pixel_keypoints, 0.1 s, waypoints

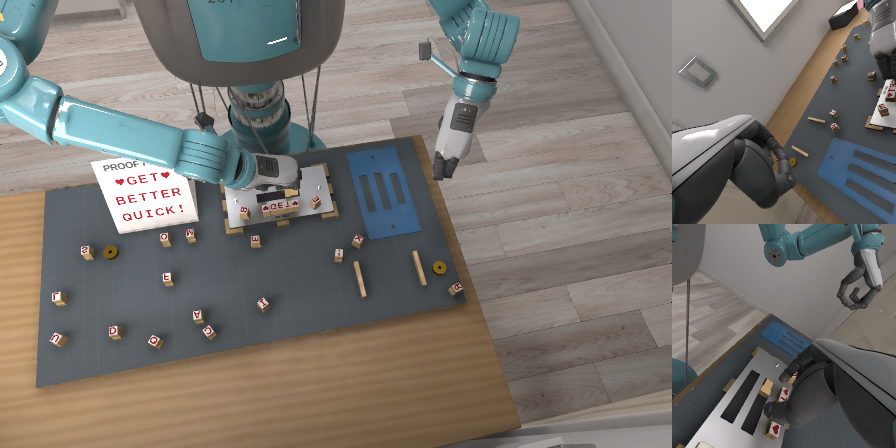R -109 -73 905, -8 26 96, 99 -10 10, 21, tips 15 22 124, 15 72 126, 6 44 74. L 175 -98 823, -5 43 90, 22 -88 43, 0, tips 17 -42 106, 19 -54 107, 7 -44 68. Base. Camera 876, 5 -43 -90

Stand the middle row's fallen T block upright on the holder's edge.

R449384537443439525461435525t500500500i500500500m500500500 L619348501t500499500i500501499m500500499 B500500500
